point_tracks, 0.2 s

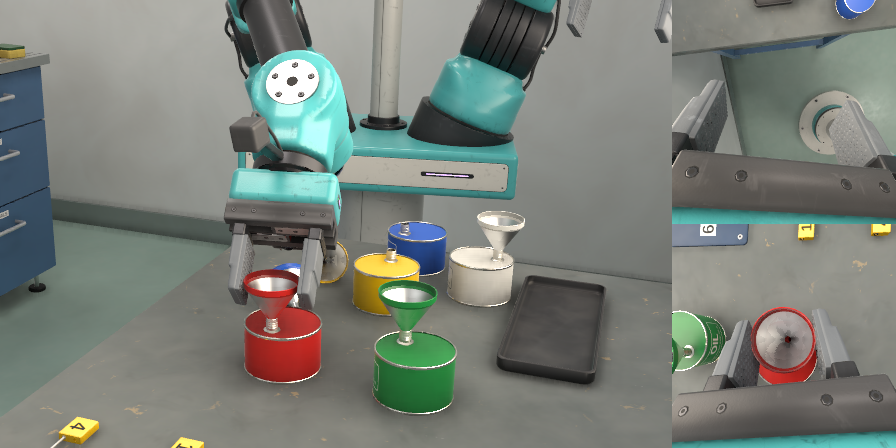R -55 55 772, -11 89 -43, -99 -6 12, 48. L 337 -238 1063, -28 95 -11, -82 -18 55, 94. Camera 382, 3 -95 -32
0: (290.3, 165.8, 0.824)
1: (310.7, 288.9, 0.768)
2: (233.3, 283.2, 0.777)
10: (642.8, -68.9, 1.076)
11: (572.0, 20.8, 1.094)
12: (667.0, 26.3, 1.031)

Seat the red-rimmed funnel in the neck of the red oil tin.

0: (290.3, 166.8, 0.825)
1: (323.2, 291.0, 0.767)
2: (221.2, 283.3, 0.778)
10: (642.8, -68.9, 1.076)
11: (572.0, 20.9, 1.094)
12: (667.0, 26.3, 1.031)
